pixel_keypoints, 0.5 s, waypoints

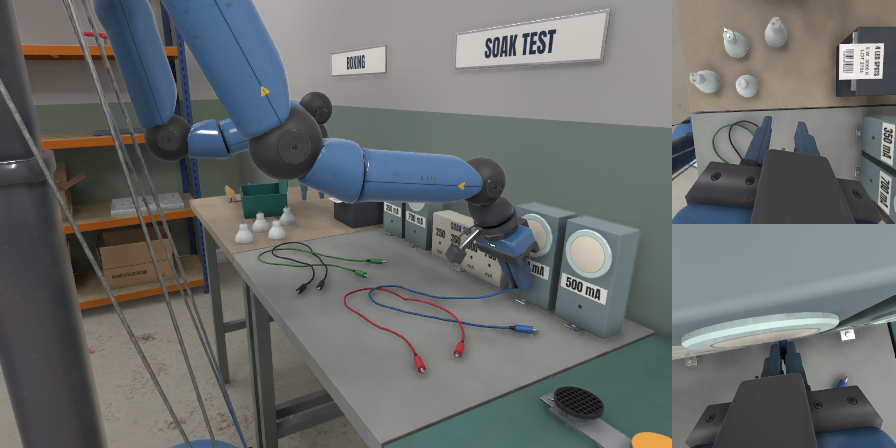R 332 101 819, 47 75 46, 44 25 -86, 10. L -60 -79 1152, -6 80 59, 97 -9 23, 34. Base. Camera 392, -2 -96 -29

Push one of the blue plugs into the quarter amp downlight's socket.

R661510500669575513693591487 L477389500 B499500500
